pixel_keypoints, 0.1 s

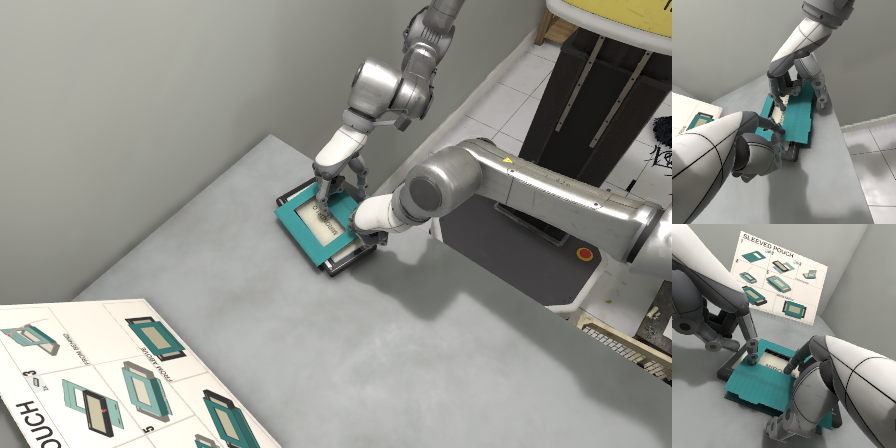R 17 -44 836, 15 76 64, -86 42 -30, 47, tips 11 7 134, 16 94 135, 7 47 80, -11 43 71. L 90 29 763, 22 55 81, 93 13 -35, 0, tips 27 -85 102, 31 -119 131, 6 -44 69, -11 -41 64. Base. Camera 725, -10 -53 -84

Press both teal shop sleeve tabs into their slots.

R496392504517460502494478506t502509500i500490500m500500500r500500500 L537464502552523501543521502t500500500i500500500m500500500r500500500 B500500500
